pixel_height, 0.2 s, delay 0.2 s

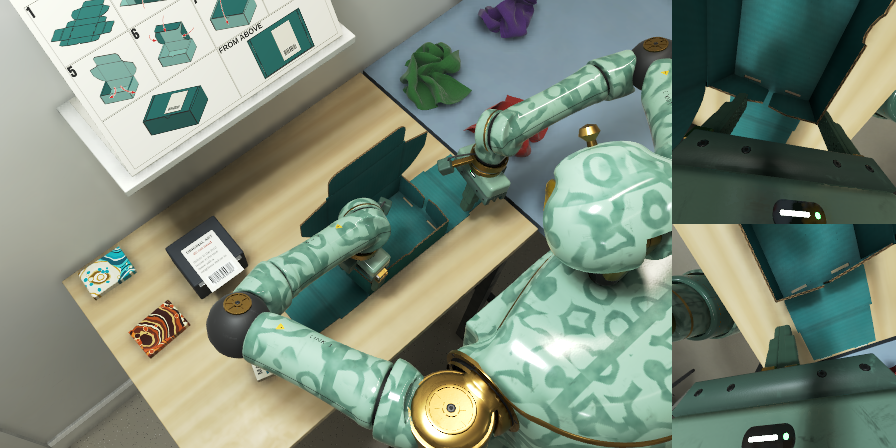R 232 1152 626, -14 98 -15, -46 7 89, 0. L 7 1179 503, -6 100 7, 71 9 -69, 97. Base. Camera 1253, -3 89 45, 100 3 0

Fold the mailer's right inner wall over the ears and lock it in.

R478167066515472488501 L354267066497500498501 B500500500
